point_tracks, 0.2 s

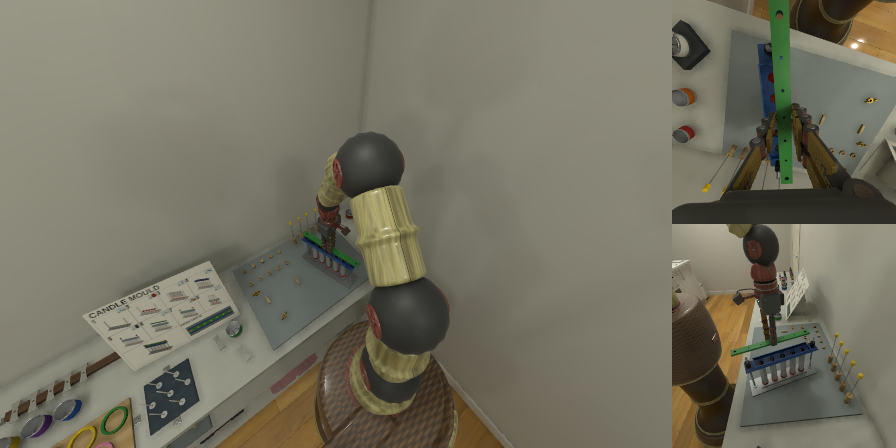R -25 97 979, 0 65 76, -58 62 -53, 23. Base. Camera 1057, 0 -65 -76
0: (328.6, 227.8, 0.888)
1: (332.3, 241.9, 0.991)
2: (326.3, 248.6, 0.968)
base: (0.000, 0.000, 0.000)

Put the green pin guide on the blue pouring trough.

0: (327.3, 225.1, 0.900)
1: (330.5, 239.8, 1.001)
2: (325.7, 245.2, 0.982)
